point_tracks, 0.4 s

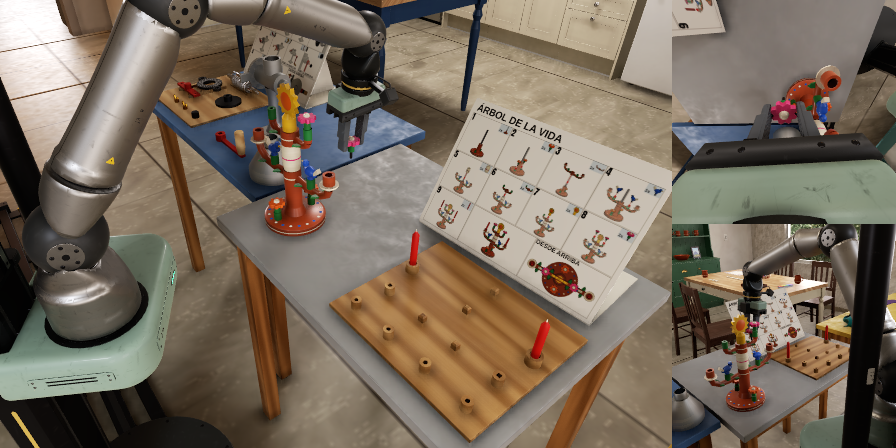R 31 -170 1044, -8 73 68, -75 40 -53, 35. Base. Camera 1514, -1 -80 -60
0: (356.7, 86.9, 0.962)
1: (359.8, 136.0, 1.058)
2: (340.2, 144.5, 1.029)
base: (0.000, 0.000, 0.000)

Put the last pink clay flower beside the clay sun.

0: (339.1, 46.0, 0.986)
1: (343.7, 97.9, 1.080)
2: (324.6, 104.2, 1.055)
